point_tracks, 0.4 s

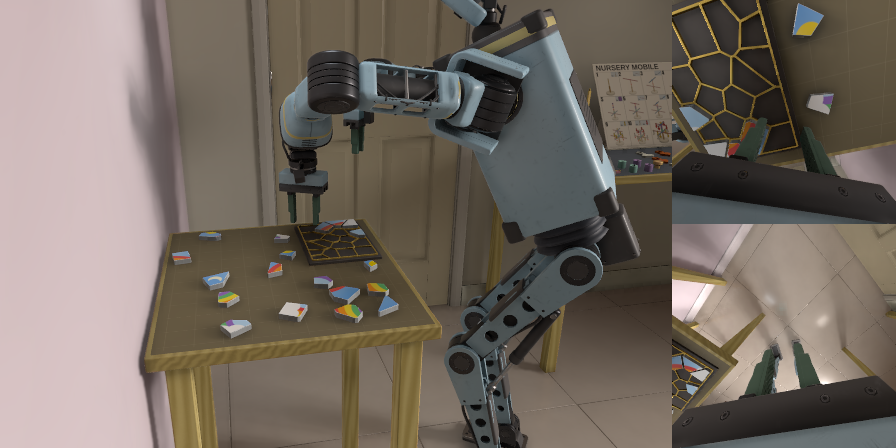R 64 -223 1695, 1 94 35, 39 -32 86, 27. L -78 -14 1429, 1 94 35, -96 -9 26, 48. Base. Camera 542, -1 -94 -35
0: (357.0, 106.3, 1.653)
1: (353.7, 149.0, 1.674)
2: (359.5, 145.7, 1.715)
10: (302.3, 170.8, 1.387)
11: (290.8, 216.3, 1.438)
12: (316.6, 218.7, 1.420)
base: (0.000, 0.000, 0.000)

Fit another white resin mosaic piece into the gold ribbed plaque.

0: (356.9, 106.3, 1.653)
1: (353.7, 149.1, 1.674)
2: (359.5, 145.7, 1.715)
10: (281.1, 178.3, 1.370)
11: (269.4, 224.8, 1.417)
12: (296.4, 226.0, 1.408)
